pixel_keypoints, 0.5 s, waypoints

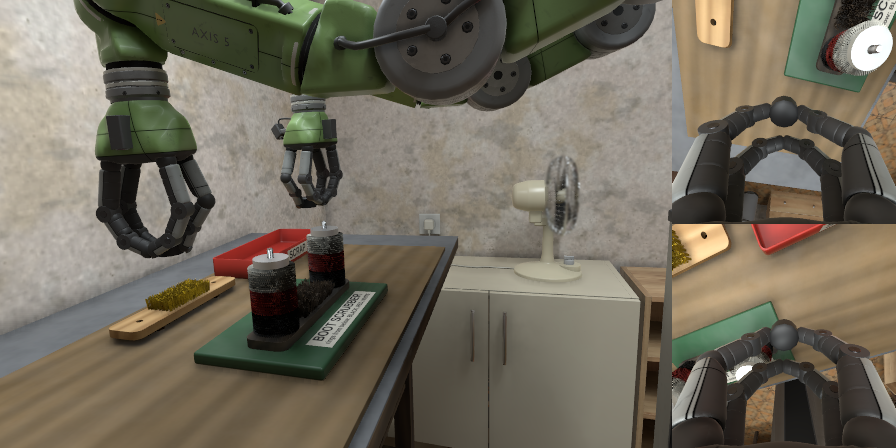R -37 -43 800, 6 98 17, 63 -17 76, 21, tips 19 -18 145, 18 19 146, -18 3 141, -18 -6 141. L -187 23 488, 7 98 19, 99 -4 -16, 21, tips 17 18 145, 18 -19 145, -18 -5 140, -18 4 140. Base. Camera 267, -6 -98 -18

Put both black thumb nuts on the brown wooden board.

R462446569460542590473541546t499530485i500458475m500473482r500528482 L264524495291689492272686496t501461476i500551461m500536472r500463471 B500500500
